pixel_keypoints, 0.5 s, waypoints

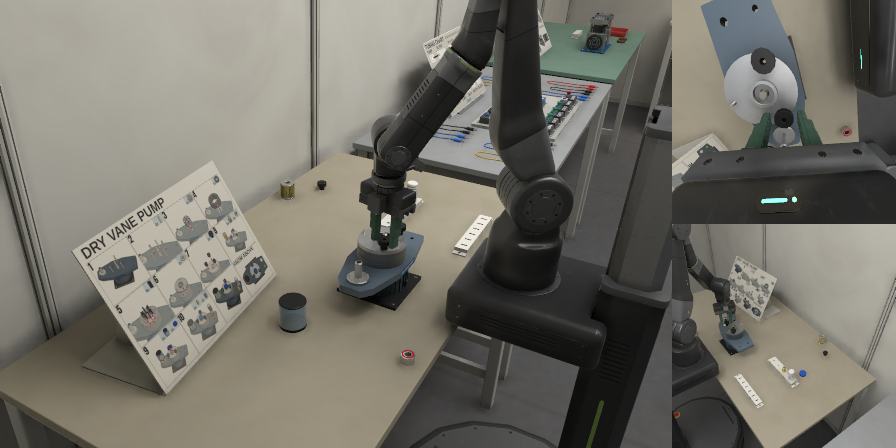R 102 29 1295, -2 87 49, 74 34 -58, 37. Base. Camera 799, 1 -88 -48

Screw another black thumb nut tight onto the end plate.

R551443500535522480560516520 B500500500
